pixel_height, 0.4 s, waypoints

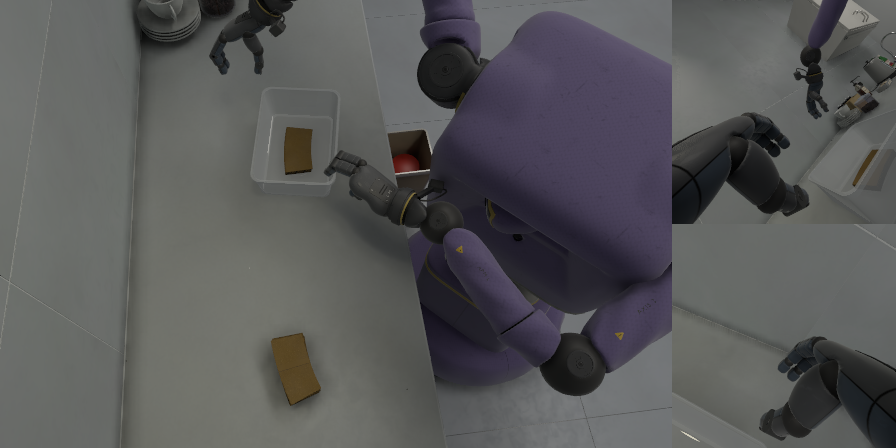R -187 848 762, -3 97 -25, -100 0 10, 52, tips 16 7 106, 26 74 107, 7 74 107. L 19 861 505, -61 71 36, 61 71 -36, 52, tips 17 -6 106, 26 -74 106, 7 -74 106. Camera 1033, 0 90 44, 100 0 0

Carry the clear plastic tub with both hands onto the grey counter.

done
